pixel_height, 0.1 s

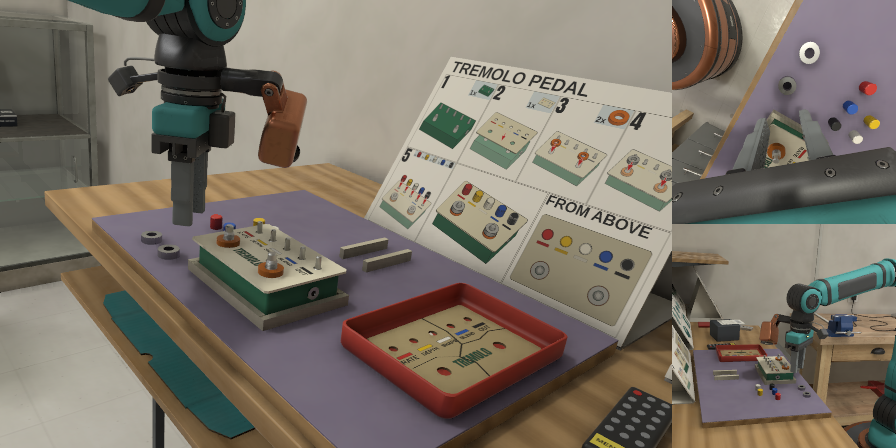R -144 227 629, 0 100 -1, 8 1 100, 37. Camera 312, 4 34 94, 99 -11 0

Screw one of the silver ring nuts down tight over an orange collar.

R171219064501437501500
